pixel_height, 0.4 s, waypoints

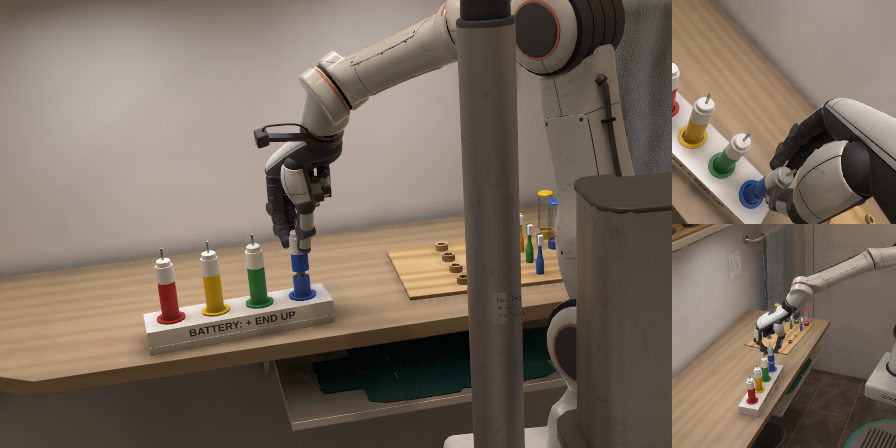R -102 498 1449, 1 100 0, -46 0 89, 19, tips 21 47 176, 33 87 178, 9 87 178, -14 61 79, -31 59 72. Camera 639, -3 31 95, 100 8 0

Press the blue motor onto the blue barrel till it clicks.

R298243130500500500486t501511497i499494498m500494498r500500500l501500500
